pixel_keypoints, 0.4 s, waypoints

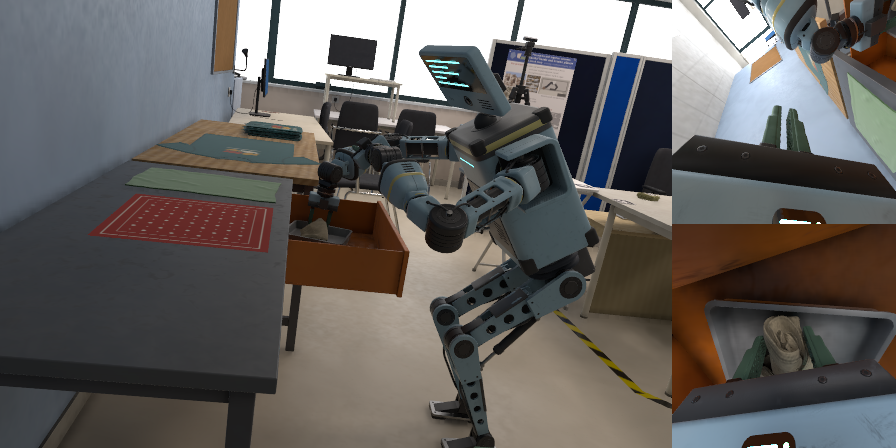R -67 7 2058, -22 94 26, 97 20 10, 53. L 71 -248 1756, -36 -30 88, -75 65 -9, 9. Base. Camera 618, 13 -95 -27

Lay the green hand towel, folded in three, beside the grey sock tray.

R490432492472475492494482492 L537394501520393504521375496 B500500500
